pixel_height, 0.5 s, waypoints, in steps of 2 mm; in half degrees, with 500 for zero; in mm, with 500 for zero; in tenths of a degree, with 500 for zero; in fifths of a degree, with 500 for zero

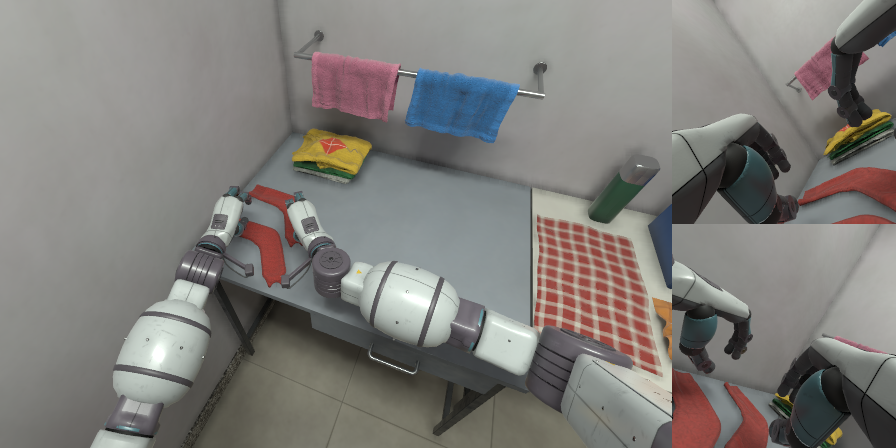R -106 660 602, -22 69 69, -24 -72 65, 34, tips 21 31 153, 30 85 154, 6 85 154. L -258 664 634, 5 66 75, -6 75 -65, 34, tips 21 -31 153, 30 -85 154, 6 -85 154. Base. Head 0 49. Camera 1542, 0 75 66, 100 0 0

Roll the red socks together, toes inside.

R300222443480493492501t500500500i500500500m500500500 L248204441487502501499t500500500i500500500m500500500
